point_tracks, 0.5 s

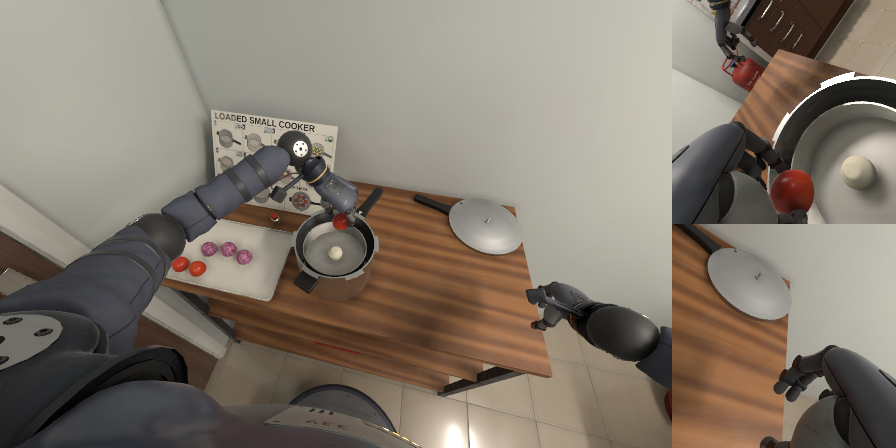R 451 199 597, 0 61 79, 51 -68 53, 42, tips 14 18 124, 24 75 126, 7 76 125, -10 40 66, -21 39 59. L 13 -12 694, 8 48 87, -87 -39 30, 22, tips 15 -21 124, 16 -72 125, 7 -45 63, -10 -42 56, -22 -42 51. Base. Camera 727, 0 -61 -80
0: (574.8, 289.5, 0.502)
1: (535.2, 324.2, 0.580)
2: (538.4, 300.3, 0.613)
3: (0.014, 0.018, 0.124)
4: (0.024, 0.075, 0.126)
5: (0.007, 0.076, 0.125)
6: (-0.010, 0.040, 0.066)
7: (-0.021, 0.039, 0.059)
10: (336.6, 191.4, 0.589)
11: (333.0, 215.4, 0.700)
12: (347.4, 221.7, 0.687)
13: (0.015, -0.021, 0.124)
14: (0.016, -0.072, 0.125)
15: (0.007, -0.045, 0.063)
16: (-0.010, -0.042, 0.056)
17: (-0.022, -0.042, 0.051)
base: (0.000, 0.000, 0.000)

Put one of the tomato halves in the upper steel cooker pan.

0: (574.7, 289.5, 0.501)
1: (535.1, 324.1, 0.580)
2: (538.2, 300.3, 0.613)
3: (0.015, 0.018, 0.124)
4: (0.024, 0.075, 0.125)
5: (0.007, 0.075, 0.125)
10: (342.5, 192.5, 0.587)
11: (341.0, 217.5, 0.695)
12: (350.2, 221.6, 0.687)
13: (0.016, -0.032, 0.122)
14: (0.016, -0.061, 0.123)
15: (0.007, -0.044, 0.063)
17: (-0.021, -0.041, 0.051)
